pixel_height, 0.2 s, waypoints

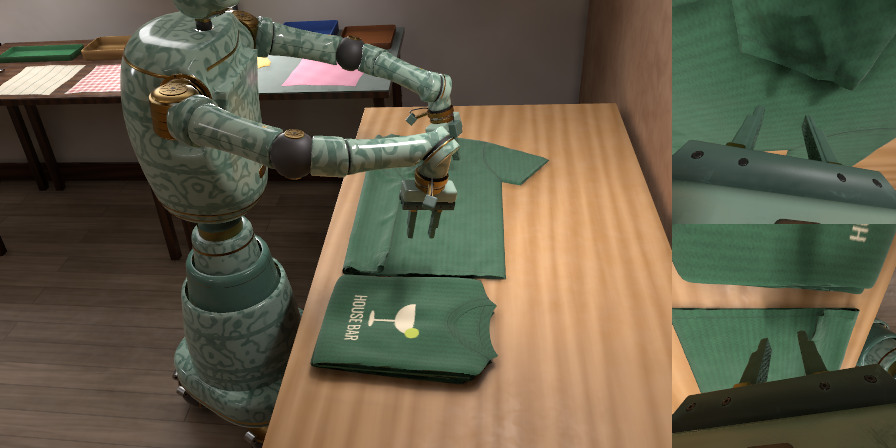R 102 881 1251, -17 98 3, -98 -17 -10, 36. L 222 939 1655, 17 98 -12, 57 0 82, 51. Base. Camera 993, -5 56 83, 100 10 0

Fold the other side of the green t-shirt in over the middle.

R420231113 L450160054 B513500500
